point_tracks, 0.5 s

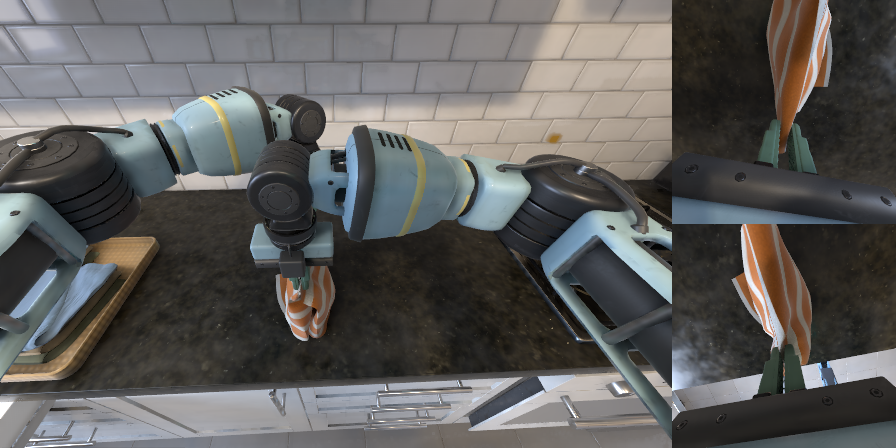R -61 99 426, 0 72 70, 100 -3 3, 4. L -63 -20 557, 0 78 63, -100 2 -3, 12. Base. Head 0 42. Camera 1410, 0 -74 -67
0: (291.8, 232.7, 0.343)
1: (292.9, 280.6, 0.426)
2: (307.0, 280.1, 0.427)
10: (302.6, 165.0, 0.481)
11: (299.8, 214.2, 0.556)
12: (314.2, 213.9, 0.557)
base: (0.000, 0.000, 0.000)
head: (0.001, 0.732)

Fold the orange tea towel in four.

0: (291.7, 232.6, 0.342)
1: (292.2, 280.6, 0.426)
2: (307.6, 280.0, 0.427)
10: (302.6, 165.0, 0.481)
11: (296.4, 214.2, 0.556)
12: (317.6, 213.8, 0.557)
